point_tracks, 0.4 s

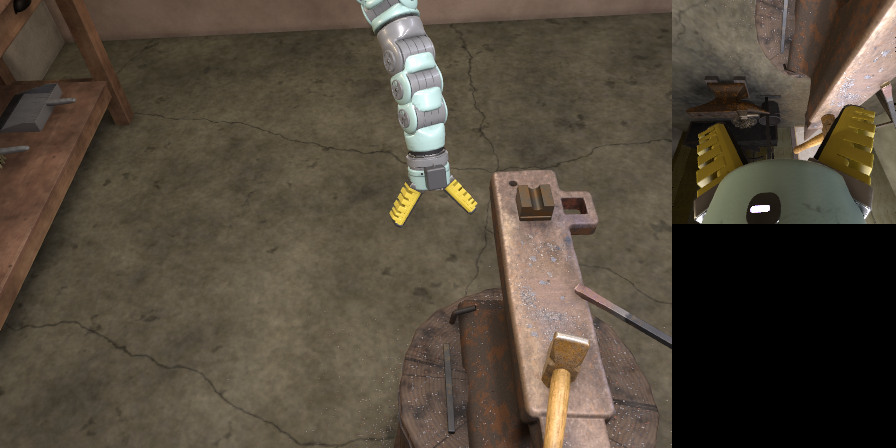R 172 -10 1042, 16 92 35, 98 -18 4, 87. Camera 1735, -9 -64 -76
0: (425.7, 151.0, 1.000)
1: (403.1, 222.7, 1.040)
2: (462.7, 211.5, 1.044)

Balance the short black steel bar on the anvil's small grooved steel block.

0: (425.3, 168.2, 1.031)
1: (403.4, 237.1, 1.071)
2: (461.3, 226.2, 1.075)
